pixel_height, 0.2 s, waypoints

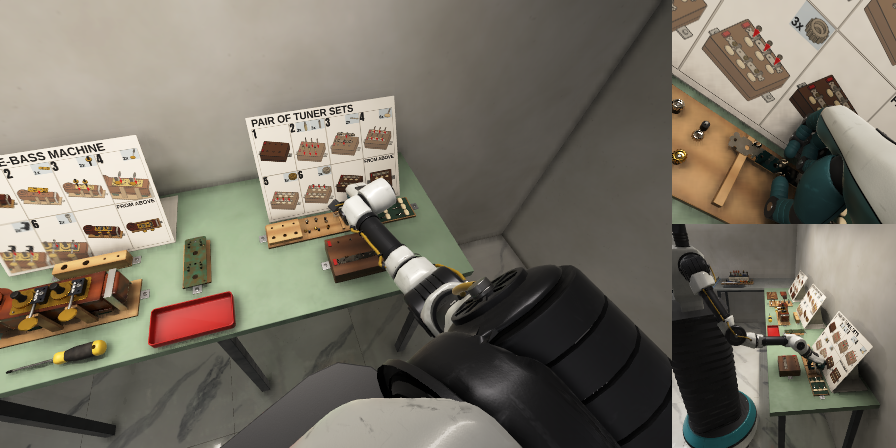R 52 733 628, -2 100 8, -26 -9 96, 12, tips 18 28 107, 17 66 108, 6 44 74, -9 41 66, -21 39 59. Base. Head -38 52. Camera 747, 0 78 62, 100 0 0

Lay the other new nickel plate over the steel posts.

R352210013500500500493t500505500i501494500m500500500r500500500l500500499 B500501501 E502500
